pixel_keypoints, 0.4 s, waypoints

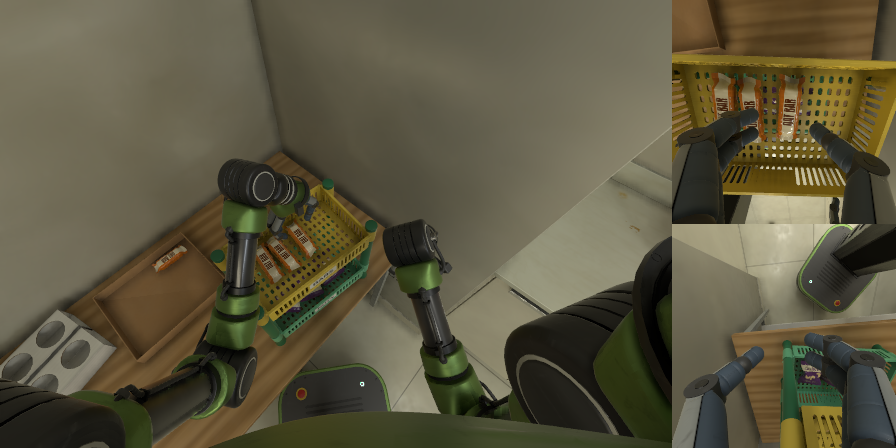R 176 102 755, 0 51 86, -67 64 -38, 44, tips 0 -31 146, 12 30 146, -12 30 147. L -100 -1 731, -4 47 88, 81 -50 31, 56, tips 0 37 146, 12 -36 147, -12 -36 147. Base. Camera 971, 0 -51 -86

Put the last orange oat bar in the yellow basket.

R580527499578546501561575497t500499500i500500500m500500500 L428461478446475497402473488t500512500i500487500m500488500 B500501500
